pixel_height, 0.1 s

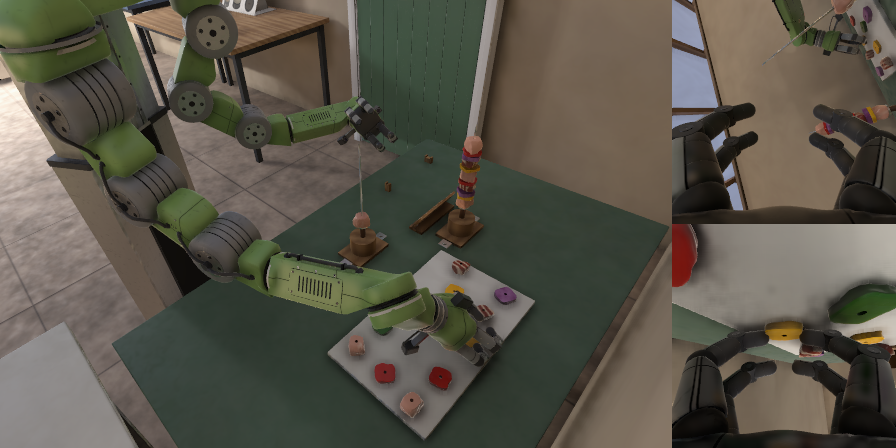R 213 643 435, 67 71 24, -33 -1 94, 30, tips 18 -22 132, 18 24 132, -18 16 130, -18 -16 131. L 59 456 876, 16 -28 -95, 61 79 -13, 60, tips 18 38 139, 18 -38 138, -18 -38 138, -18 38 139. Base. Camera 670, -5 65 76, 100 7 0

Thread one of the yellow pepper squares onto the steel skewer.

R479331025500500500486t500501497i500492495m500500497r500501497 L375128214500500500499t500500500i500500500m500500500r500500500 B500500500
